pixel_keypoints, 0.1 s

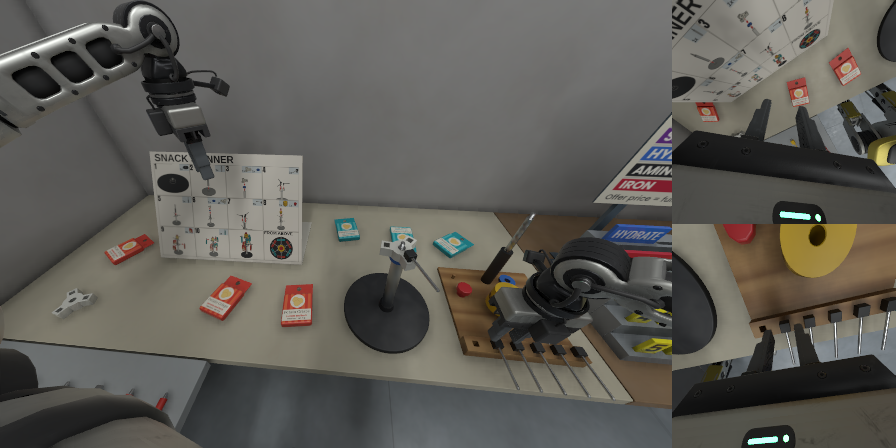R 322 210 425, 0 74 67, 100 7 -7, 29. L -266 -111 449, 0 77 64, 64 49 -59, 36. Base. Head 20 40. Camera 506, 0 -77 -64

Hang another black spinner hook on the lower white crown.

R701625525651668521677672520 L340317500 B500500500
